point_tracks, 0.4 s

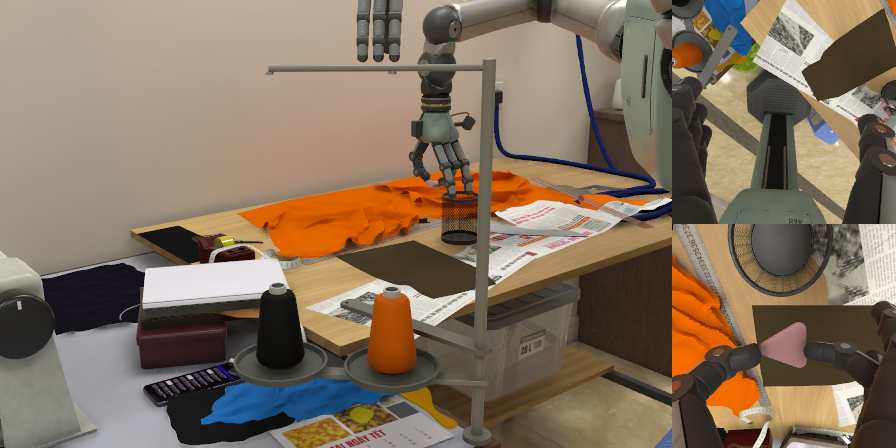R 201 -84 1674, 1 96 27, 56 22 -80, 33, tips 0 -27 129, 23 77 145, 0 23 131, -23 80 145. L 72 -269 1247, 2 96 28, 15 -28 95, 126, tips 0 76 145, 23 -74 147, 0 -74 147, -23 -74 147. Camera 526, -2 -96 -28
0: (434.5, 123.3, 1.642)
1: (424.9, 179.5, 1.695)
2: (441.8, 184.1, 1.653)
3: (0.000, -0.027, 0.129)
4: (0.023, 0.077, 0.145)
5: (0.000, 0.023, 0.131)
6: (-0.023, 0.080, 0.145)
10: (381.9, -36.6, 1.213)
11: (386.6, 42.8, 1.316)
12: (377.5, 49.8, 1.177)
13: (0.000, 0.076, 0.145)
14: (0.023, -0.074, 0.147)
15: (0.000, -0.074, 0.147)
16: (-0.023, -0.074, 0.147)

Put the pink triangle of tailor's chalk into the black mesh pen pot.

0: (458.4, 125.8, 1.681)
1: (450.7, 181.2, 1.730)
2: (462.7, 184.5, 1.699)
3: (0.000, -0.023, 0.127)
5: (0.000, 0.016, 0.128)
10: (382.3, -36.7, 1.213)
11: (386.9, 42.7, 1.316)
12: (377.8, 49.7, 1.177)
